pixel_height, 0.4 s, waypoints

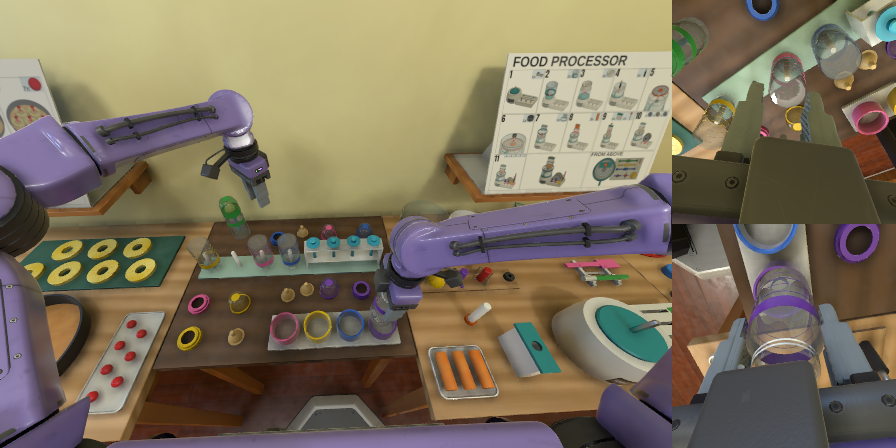R 115 484 211, -7 100 0, -5 0 100, 57. L -203 387 450, 1 100 0, 74 -1 -67, 34. Base. Camera 641, 0 74 68, 100 0 0

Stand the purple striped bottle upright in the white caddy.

R389304144500500492495 L258197253500501501500 B500500501
